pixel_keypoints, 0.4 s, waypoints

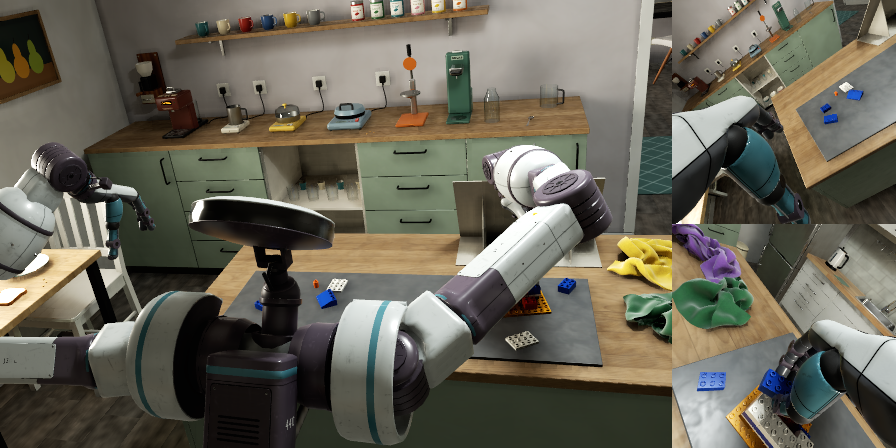R 521 85 1597, 13 89 43, 31 38 -87, 27, tips 22 34 153, 33 82 154, 9 81 155. L -480 32 1424, 13 90 42, -28 44 -85, 119, tips 21 14 152, 30 -130 154, 6 -130 154. Base. Camera 962, -13 -90 -42

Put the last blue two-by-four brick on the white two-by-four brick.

R675490520674545515676553523t501513497i499493498m500493498 L281448500278540500312499500i500500500m500500500 B500500500
